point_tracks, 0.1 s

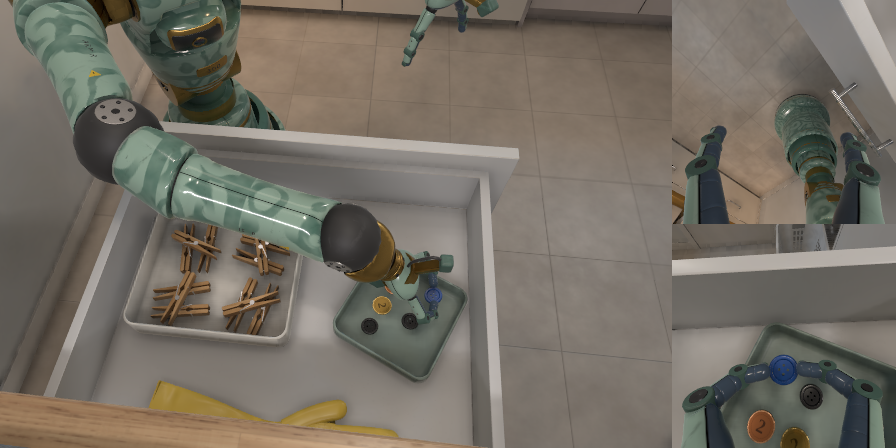R 123 88 586, 65 43 63, -9 86 -50, 17, tips 0 -15 84, 0 13 85. L 128 -233 617, 1 50 87, -78 55 -30, 83, tips 0 50 96, 0 -49 97. Camera 591, -1 -50 -87
0: (377.7, 257.1, 0.511)
1: (436.1, 281.3, 0.595)
2: (436.4, 309.8, 0.577)
3: (0.000, -0.015, 0.084)
4: (0.000, 0.013, 0.085)
10: (453.6, -52.0, 0.513)
11: (405.1, 59.0, 0.602)
12: (462.9, 24.1, 0.633)
13: (0.000, 0.050, 0.096)
14: (0.000, -0.049, 0.097)

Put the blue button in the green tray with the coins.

0: (377.0, 262.1, 0.513)
1: (436.3, 301.5, 0.587)
2: (433.2, 318.5, 0.576)
3: (0.000, -0.012, 0.083)
4: (0.000, 0.009, 0.083)
10: (453.6, -52.2, 0.513)
11: (405.1, 58.9, 0.601)
12: (462.9, 24.0, 0.633)
